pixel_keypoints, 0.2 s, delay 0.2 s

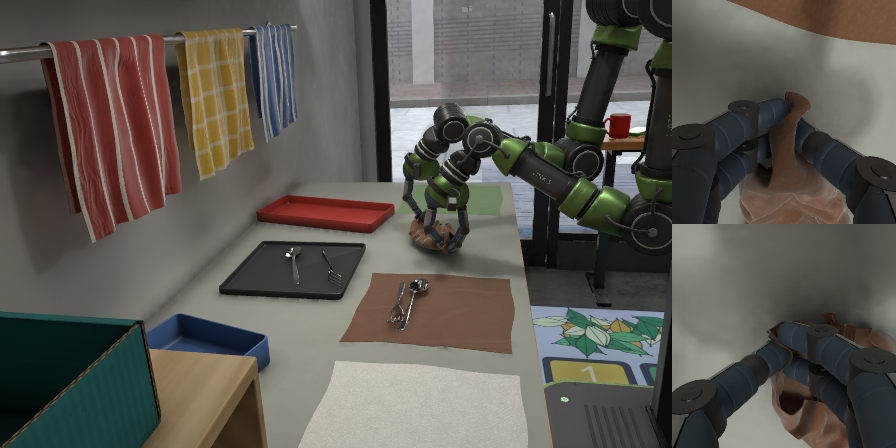R 213 -29 1455, 6 94 33, 92 8 -39, 0, tips 0 -5 146, 12 5 148, -12 5 147. L 237 44 1250, 6 94 34, -99 2 14, 0, tips 0 6 146, 12 -6 147, -12 -6 147. Base. Camera 515, -6 -94 -33

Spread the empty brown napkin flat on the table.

R584408499579478500590480498t500518491i500485493m500485493 L609445499603526499616526498t500483492i500513494m500515493 B500500500
